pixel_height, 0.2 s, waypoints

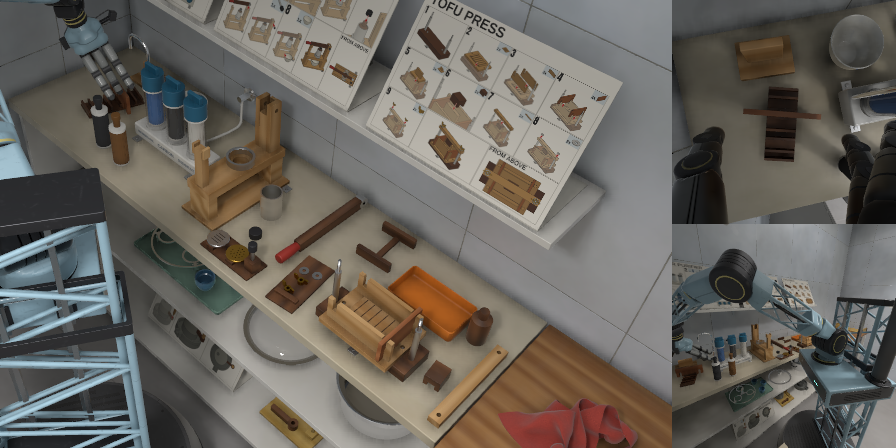R -534 1298 1873, 26 95 16, 55 -1 -84, 152, tips 0 -93 176, 30 125 157, 0 91 178, -30 125 157. Camera 1422, 6 70 71, 100 -9 0

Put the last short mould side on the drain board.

R109076095503502501500t500500500i500499501m500500500r500500500
